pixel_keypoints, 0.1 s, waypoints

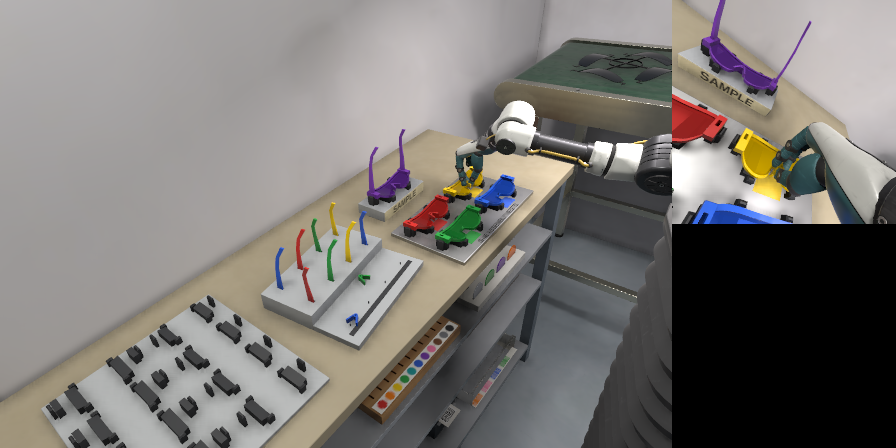R 354 -117 1277, 8 81 58, -66 -39 64, 0, tips 14 39 124, 25 51 126, 6 54 125, -10 42 58, -21 41 53. Base. Camera 697, -9 -82 -56

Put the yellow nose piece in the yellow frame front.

R634373500633436500627432500t500499500i500501500m500501500r500500500l500500500 B500500499
